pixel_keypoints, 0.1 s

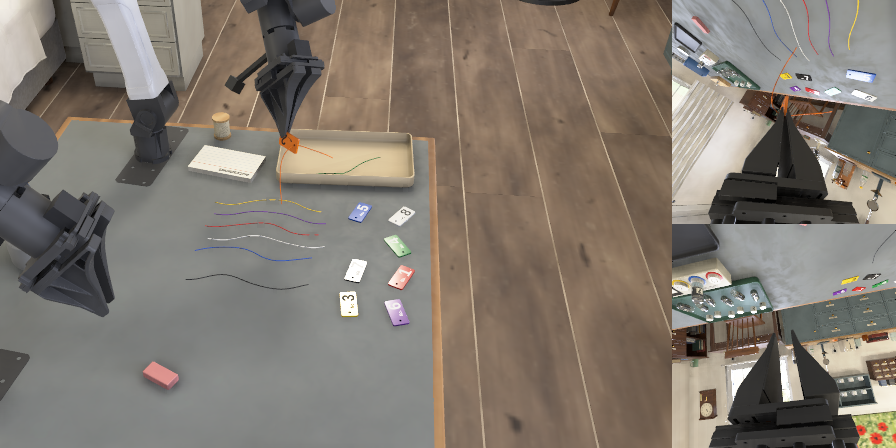R -260 86 811, 70 58 43, 6 -64 77, 18. L -84 -150 1176, 21 96 -16, 78 -7 62, 2. Camera 795, 1 -77 -64

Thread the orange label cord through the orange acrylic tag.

R166528496256637497267604492 L442236520463339523453340527
